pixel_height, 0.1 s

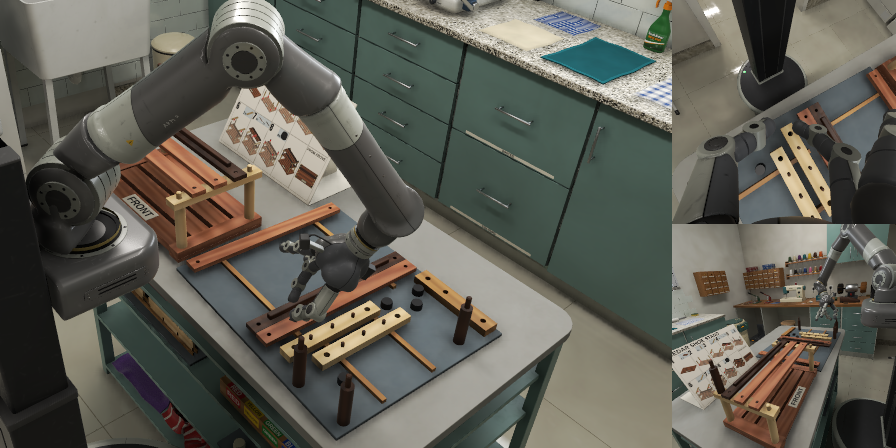R -2 935 1017, -57 82 1, -12 -9 99, 22, tips 0 -24 176, 30 125 157, 0 22 178, -30 125 157. Base. Camera 1131, 4 59 81, 100 -8 0

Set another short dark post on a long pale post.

R304319179499495500500t500500500i500500500m500500500r500500500 B500500500
